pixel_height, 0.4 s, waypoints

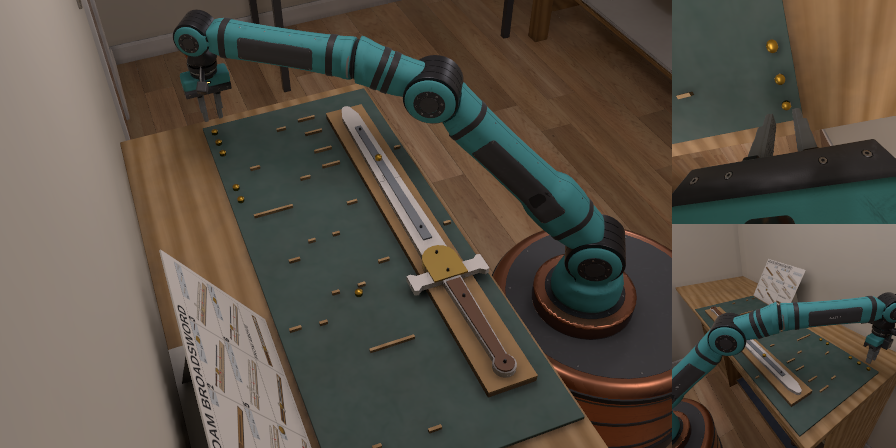R -364 1097 1512, 0 100 0, -94 0 -33, 25. Base. Camera 1167, -4 70 71, 100 5 0

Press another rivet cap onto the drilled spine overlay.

R211115066500500500500 B500500500
